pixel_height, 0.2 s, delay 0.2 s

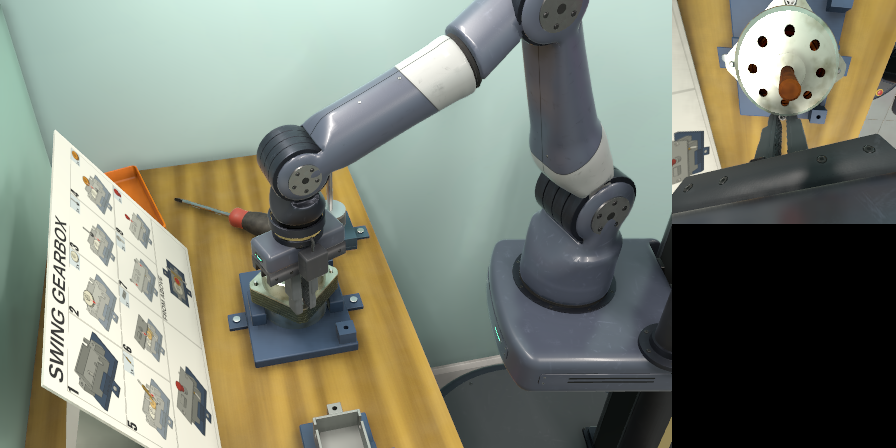R -54 707 702, 1 100 1, 84 -1 55, 10. Base. Camera 791, -1 63 77, 100 1 0

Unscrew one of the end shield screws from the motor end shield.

R302298087500481500495 B500500500
